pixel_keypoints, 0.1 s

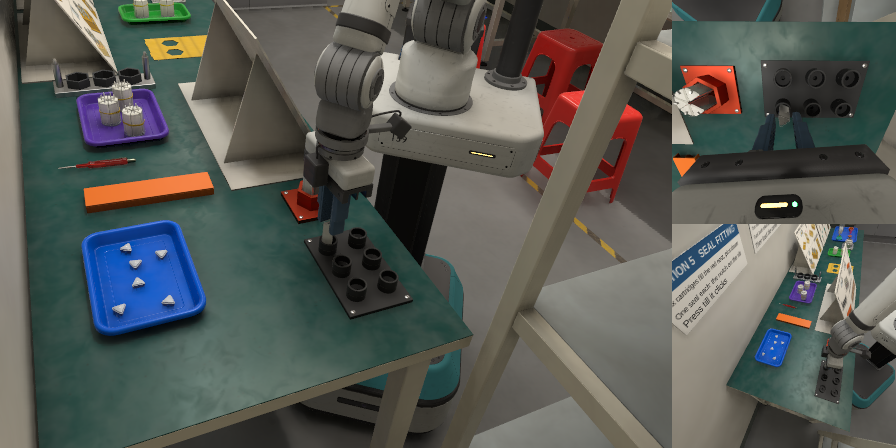R -7 -7 826, -10 77 62, 49 58 -64, 24. Camera 579, 10 -78 -62

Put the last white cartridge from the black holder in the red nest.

R503387500489482495499501505
